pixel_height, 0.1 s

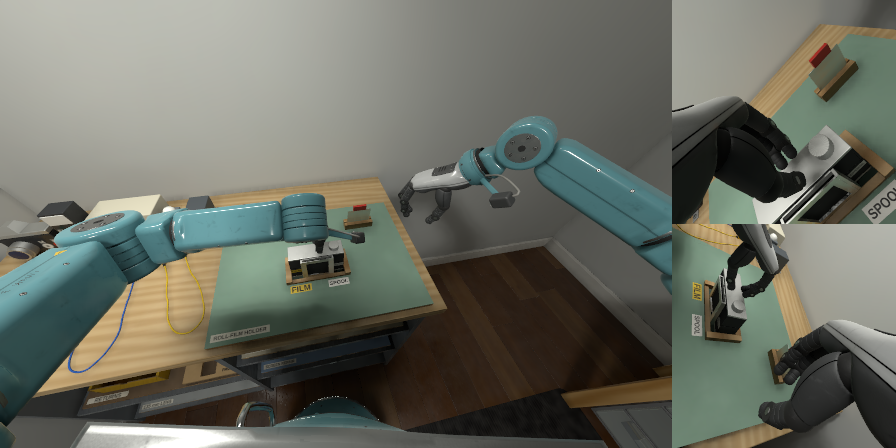R 188 361 358, 0 100 0, -85 0 52, 34, tips 15 22 124, 21 72 126, 4 71 125. L -41 440 337, -1 100 0, 8 0 -100, 15, tips 15 -30 124, 21 -61 125, 4 -58 125. Base. Head 2 48. Camera 556, 0 74 67, 100 0 0

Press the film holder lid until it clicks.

R418214195500500500501t500500500i500501500m500500500 L315243113500502499493t500497500i500504501m500505500 B500500500 E501500
